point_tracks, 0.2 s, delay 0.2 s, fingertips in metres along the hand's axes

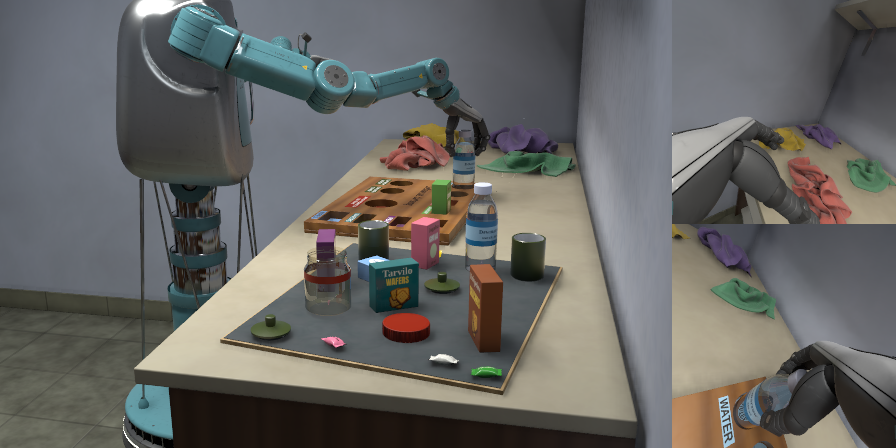R 323 -184 1912, 2 96 28, 96 -9 27, 47, tips 15 13 124, 24 75 126, 6 75 125. L 35 -428 2316, 75 64 -19, -44 26 -86, 96, tips 15 12 123, 21 -106 124, 4 -106 125. Base. Camera 484, -2 -96 -28
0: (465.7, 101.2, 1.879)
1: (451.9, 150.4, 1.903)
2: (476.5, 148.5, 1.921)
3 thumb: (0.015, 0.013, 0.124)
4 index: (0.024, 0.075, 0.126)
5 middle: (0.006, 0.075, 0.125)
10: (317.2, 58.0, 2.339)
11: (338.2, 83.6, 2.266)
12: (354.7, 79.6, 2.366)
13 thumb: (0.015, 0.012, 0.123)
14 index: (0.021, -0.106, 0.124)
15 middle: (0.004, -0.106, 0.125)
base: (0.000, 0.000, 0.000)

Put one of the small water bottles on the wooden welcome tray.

0: (465.7, 101.6, 1.879)
1: (450.8, 150.8, 1.903)
2: (477.5, 148.8, 1.922)
3 thumb: (0.015, 0.011, 0.125)
4 index: (0.024, 0.078, 0.126)
5 middle: (0.006, 0.079, 0.126)
10: (317.1, 58.0, 2.340)
11: (338.1, 83.5, 2.267)
12: (354.7, 79.6, 2.366)
